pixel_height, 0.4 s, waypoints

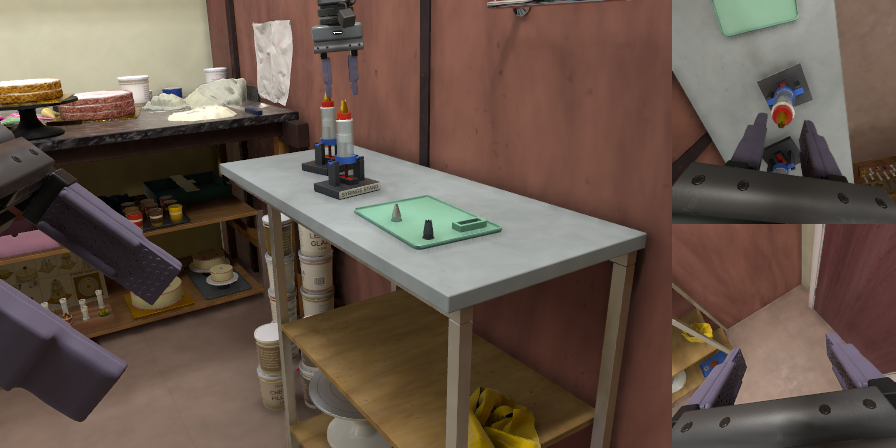R -108 126 242, 73 68 2, 4 -2 -100, 94. L 6 119 1155, 4 100 0, -100 4 -4, 40. Base. Camera 330, -1 33 94, 100 4 0

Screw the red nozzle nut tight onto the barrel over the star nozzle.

R119315203 L314081231504447474517 B500500500
